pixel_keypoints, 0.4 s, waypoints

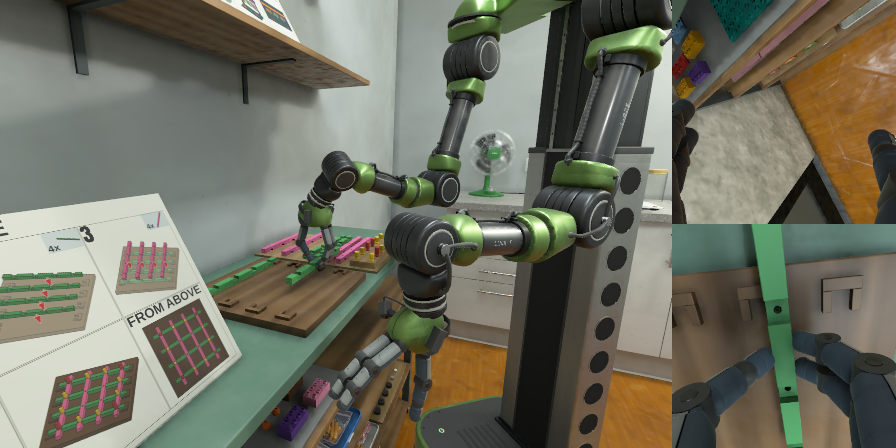R -50 89 907, 2 98 20, 91 6 -40, 11, tips 0 -15 145, 12 13 147, -12 14 147. L 65 252 496, -46 89 -6, 76 42 49, 126, tips 0 75 145, 12 -74 147, -12 -74 147. Base. Camera 336, 0 -98 -21

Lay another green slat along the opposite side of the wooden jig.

R478494382476570382484571386t500509497i500493497m500493498 L582650500 B500500500
